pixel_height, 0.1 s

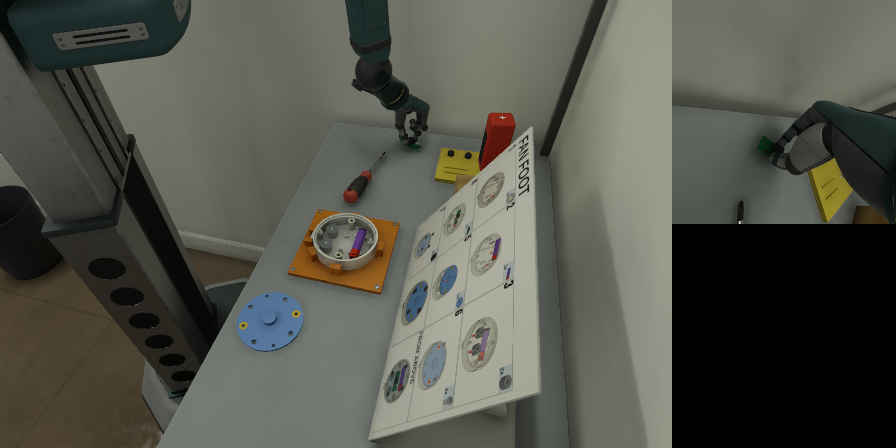R 154 606 881, 3 100 -5, 88 0 48, 3, tips 15 34 124, 16 60 125, 6 44 67. Base. Camera 632, -4 71 70, 100 5 0

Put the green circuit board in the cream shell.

R407135050501505501497t501510497i502490497m500500497 B500500500
